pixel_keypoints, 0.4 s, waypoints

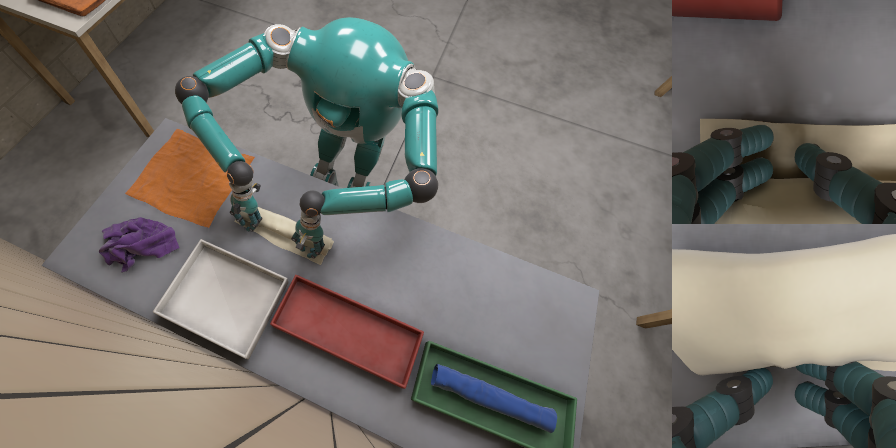R -304 0 1191, -12 62 78, 91 38 -16, 13, tips 0 -16 146, 12 15 147, -12 14 146. L -96 86 1156, -13 61 78, -91 -39 15, 13, tips 0 16 145, 12 -15 147, -12 -14 147. Base. Camera 1116, 2 -42 -91

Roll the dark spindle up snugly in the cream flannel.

R405465488405499488411502489t500500500i500500500m500500500 L471507488463536490475544489t500500500i500500500m500500500 B500500500
